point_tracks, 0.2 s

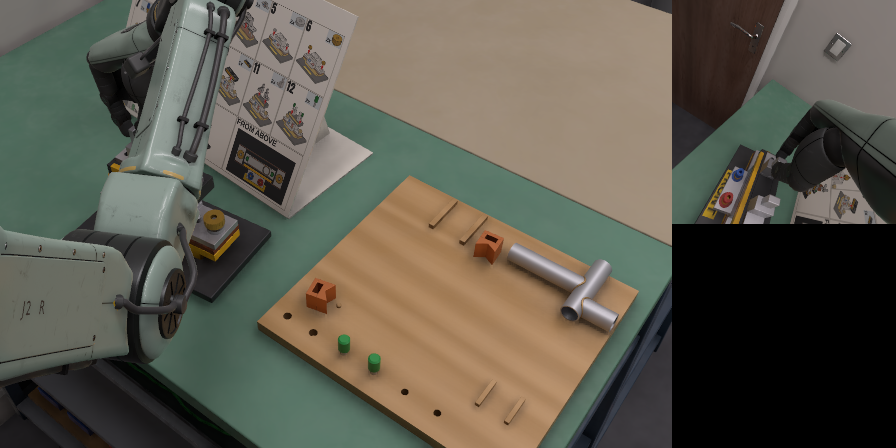R -254 -123 984, -7 72 69, -81 -45 39, 0, tips 19 41 148, 22 66 151, 8 54 76, -14 51 67. Base. Camera 819, -1 -69 -73
0: (121.2, 41.0, 0.901)
1: (138.3, 128.6, 0.980)
2: (127.0, 122.2, 0.988)
3: (0.019, 0.041, 0.148)
4: (0.022, 0.066, 0.151)
5: (0.008, 0.054, 0.076)
6: (-0.014, 0.051, 0.067)
base: (0.000, 0.000, 0.000)

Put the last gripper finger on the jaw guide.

0: (121.3, 41.1, 0.901)
1: (138.4, 128.5, 0.980)
2: (127.2, 122.2, 0.988)
3: (0.021, 0.041, 0.148)
6: (-0.014, 0.051, 0.068)
